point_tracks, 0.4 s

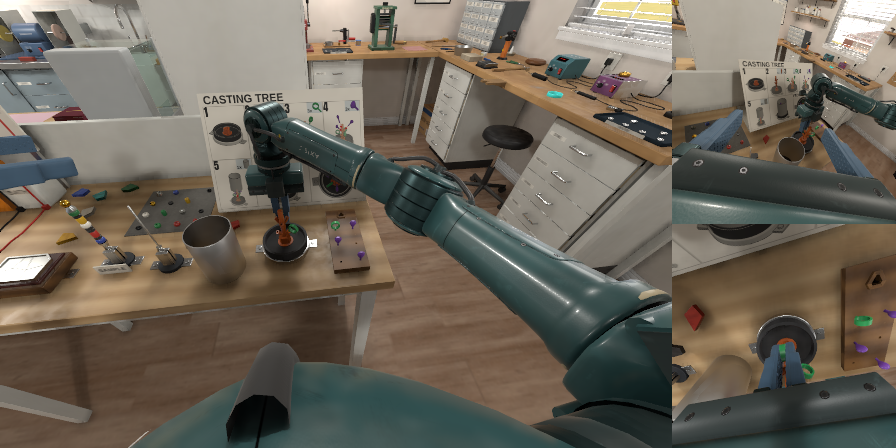R -123 -18 571, 0 78 62, 99 -8 9, 7. L -360 -83 299, 49 -37 79, 86 34 -38, 110. Base. Camera 462, 0 -72 -70
0: (273.4, 167.2, 0.497)
1: (275.9, 215.6, 0.570)
2: (287.6, 214.7, 0.572)
10: (-171.8, 175.8, 0.205)
11: (61.3, 168.1, 0.275)
12: (17.3, 142.8, 0.324)
base: (0.000, 0.000, 0.000)

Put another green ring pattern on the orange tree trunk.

0: (273.4, 167.6, 0.497)
1: (272.5, 216.5, 0.569)
2: (290.8, 215.1, 0.573)
10: (-171.6, 175.8, 0.205)
11: (61.4, 168.1, 0.275)
12: (17.3, 142.8, 0.324)
